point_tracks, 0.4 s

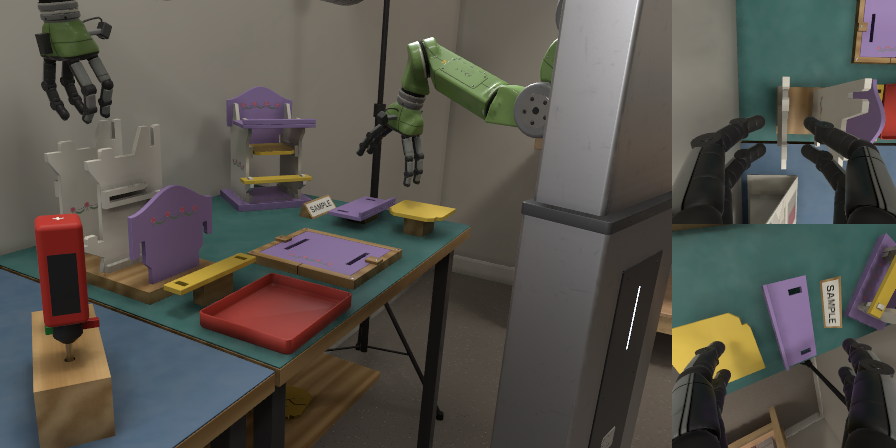R 122 -138 1350, -26 83 50, -68 -52 51, 126, tips 18 -74 147, 18 74 147, -18 74 147, -18 -74 147. L -435 -196 1004, 5 90 44, 86 19 -48, 42, tips 18 29 147, 18 -29 146, -18 -29 146, -18 29 146. Base. Camera 1179, 5 -96 -29
0: (403.8, 115.9, 1.290)
1: (411.0, 178.6, 1.312)
2: (365.2, 149.1, 1.387)
3: (0.018, -0.074, 0.147)
4: (0.018, 0.074, 0.147)
5: (-0.018, 0.074, 0.147)
6: (-0.018, -0.074, 0.147)
10: (65.3, 37.8, 0.951)
11: (94.9, 111.5, 0.989)
12: (71.4, 108.1, 1.018)
13: (0.018, 0.029, 0.147)
14: (0.018, -0.029, 0.146)
15: (-0.018, -0.029, 0.146)
16: (-0.018, 0.029, 0.146)
base: (0.000, 0.000, 0.000)

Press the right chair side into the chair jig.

0: (403.8, 115.9, 1.290)
1: (411.0, 178.5, 1.312)
2: (365.2, 149.1, 1.387)
10: (68.5, 73.0, 0.966)
11: (94.5, 143.6, 1.008)
12: (77.2, 140.5, 1.030)
13: (0.018, 0.020, 0.147)
14: (0.018, -0.020, 0.146)
15: (-0.018, -0.020, 0.146)
16: (-0.018, 0.020, 0.146)
